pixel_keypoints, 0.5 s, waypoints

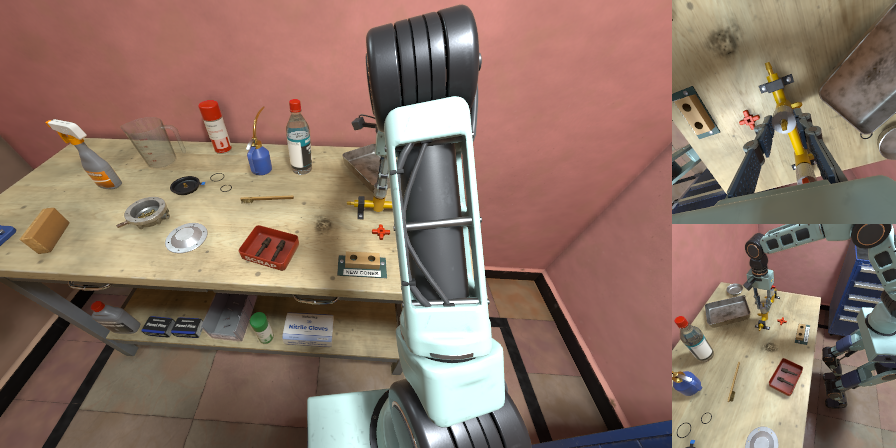R 129 -111 770, 0 68 73, 13 -72 68, 35. Camera 591, 0 -68 -73

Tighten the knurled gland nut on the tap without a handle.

R549384502534445512553435490
